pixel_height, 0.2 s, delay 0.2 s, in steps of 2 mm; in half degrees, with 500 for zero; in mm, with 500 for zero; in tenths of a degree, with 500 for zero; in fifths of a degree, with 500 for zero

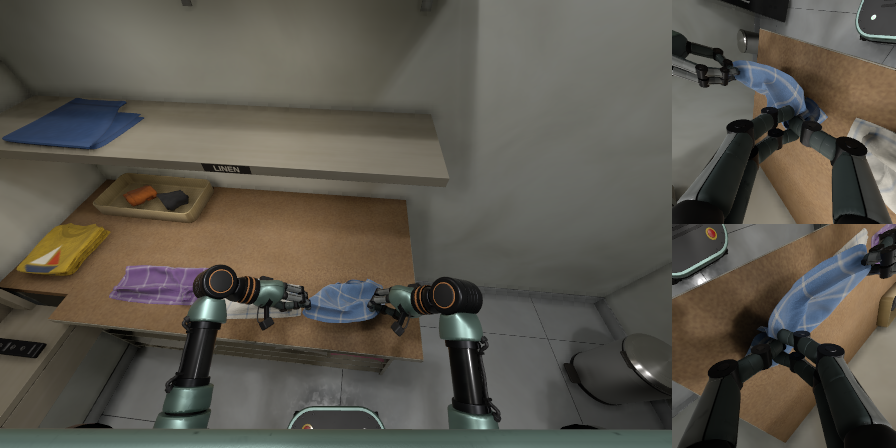R 104 647 264, -52 81 26, -71 -59 39, 0, tips 0 -10 144, 12 1 147, -12 -6 142. L -77 636 268, 74 67 11, -66 75 -10, 0, tips 0 14 143, 12 3 145, -12 11 140. Base. Head 0 50. Camera 1593, 0 77 64, 100 0 0

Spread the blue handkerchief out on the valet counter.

R376317487505485509500t500521488i500480489m500492495 L300315490500501502500t500483491i500516490m500506496 B500500500
